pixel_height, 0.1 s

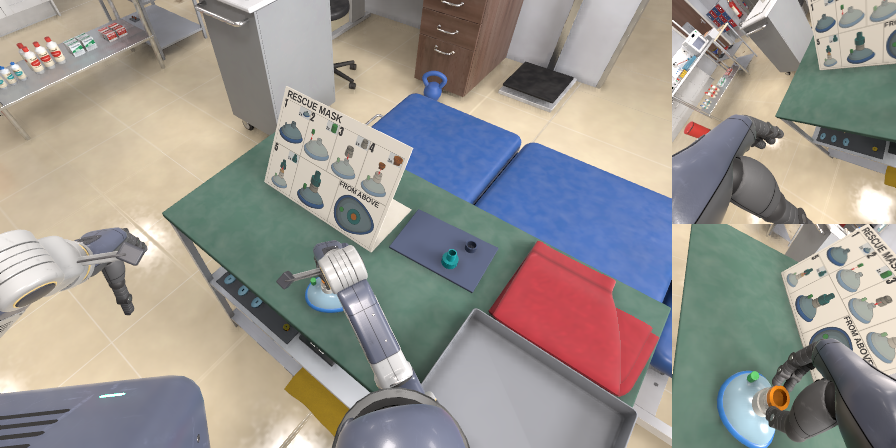R -58 788 460, 0 100 0, -23 0 97, 24, tips 16 25 124, 24 63 126, 6 65 125, -10 43 56, -22 42 51. L -366 557 335, 0 100 0, 16 0 -99, 96, tips 15 12 123, 21 -106 124, 4 -106 125, -13 -107 122, -28 -104 102. Base. Camera 888, -4 79 61, 100 5 0

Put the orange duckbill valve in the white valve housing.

R326273111500500500505t500497500i500504500m500504500r500499500l501499500 L132275331500500500500 B500500500
